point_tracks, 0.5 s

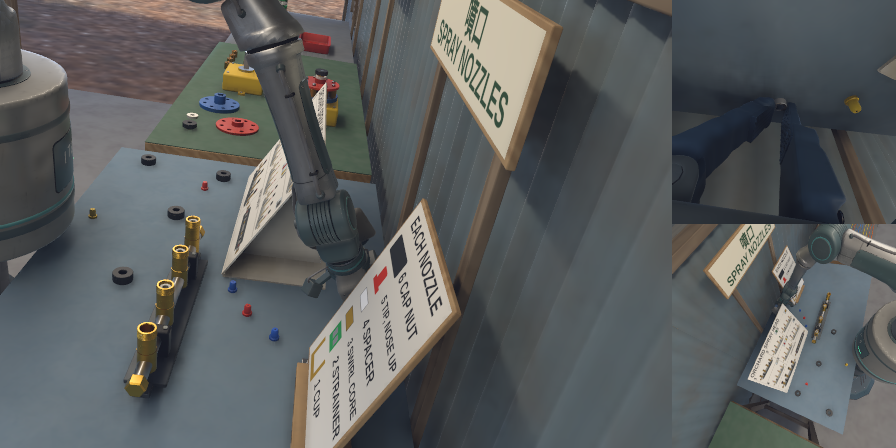R 62 151 1039, 31 64 70, -13 -71 70, 13. Base. Camera 1460, 16 -86 -48
0: (350.7, 268.7, 0.954)
1: (371.9, 316.6, 1.027)
2: (368.7, 301.2, 1.051)
base: (0.000, 0.000, 0.000)

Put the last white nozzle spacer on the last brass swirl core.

0: (355.4, 244.9, 0.932)
1: (376.7, 294.6, 1.006)
2: (373.7, 281.1, 1.027)
